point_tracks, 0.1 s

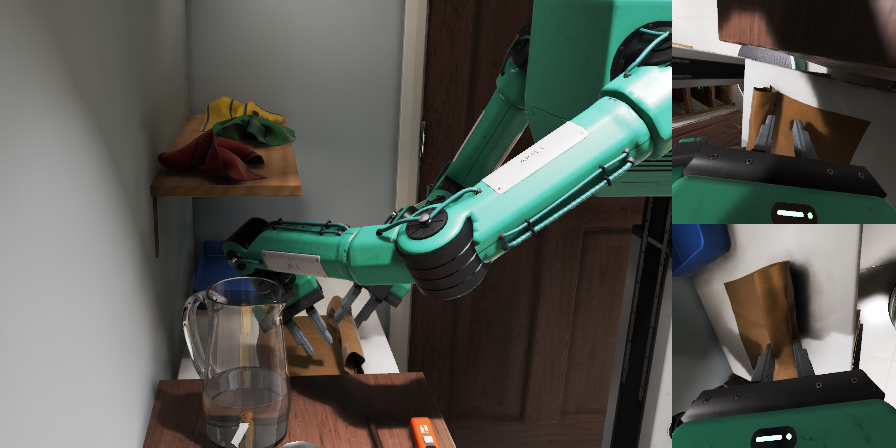R 22 177 1376, -57 80 20, 81 52 26, 27. L -32 203 1262, 50 81 31, -86 51 6, 27. Base. Camera 618, 2 -96 -30
0: (384.4, 267.7, 1.352)
1: (336.6, 311.8, 1.370)
2: (356.8, 324.1, 1.382)
10: (279.7, 286.7, 1.224)
11: (304.8, 348.2, 1.263)
12: (328.1, 334.5, 1.260)
base: (0.000, 0.000, 0.000)

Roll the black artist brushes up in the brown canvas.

0: (376.4, 264.6, 1.350)
1: (335.2, 314.1, 1.372)
2: (356.5, 323.4, 1.383)
10: (281.9, 288.3, 1.211)
11: (298.9, 353.0, 1.249)
12: (324.0, 341.9, 1.248)
